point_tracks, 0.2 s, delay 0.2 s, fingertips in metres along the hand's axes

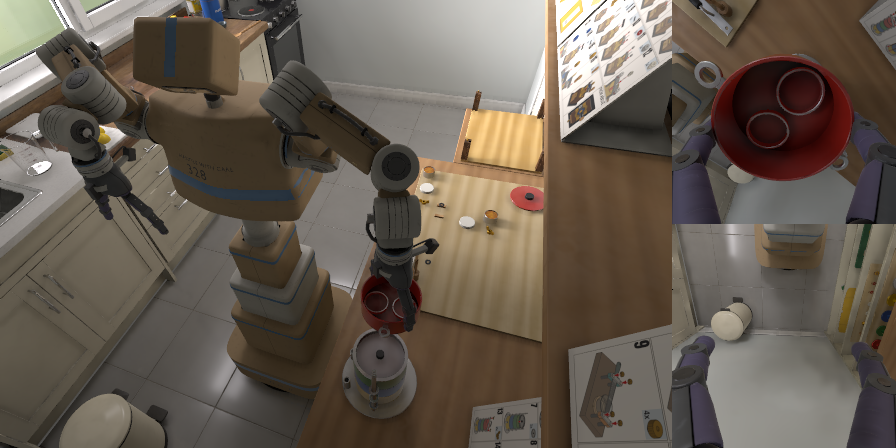R -432 -5 810, 7 67 74, 94 21 -27, 126, tips 0 -74 146, 0 74 147. L 109 147 747, 7 67 74, 42 65 -63, 113, tips 0 64 147, 0 -65 148. Base. Camera 957, -7 -67 -74
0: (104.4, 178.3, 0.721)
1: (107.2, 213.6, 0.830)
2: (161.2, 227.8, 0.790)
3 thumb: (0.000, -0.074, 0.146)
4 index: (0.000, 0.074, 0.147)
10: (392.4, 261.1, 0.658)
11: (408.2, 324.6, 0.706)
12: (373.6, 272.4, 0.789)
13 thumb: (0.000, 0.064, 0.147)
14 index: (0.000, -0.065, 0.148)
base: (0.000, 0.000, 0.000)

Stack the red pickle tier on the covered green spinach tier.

0: (104.5, 177.8, 0.721)
1: (107.3, 213.1, 0.830)
2: (161.3, 227.3, 0.790)
10: (392.5, 260.3, 0.658)
11: (406.2, 320.7, 0.710)
12: (375.4, 274.4, 0.784)
13 thumb: (0.000, 0.038, 0.149)
14 index: (0.000, -0.023, 0.149)
base: (0.045, -0.008, -0.001)
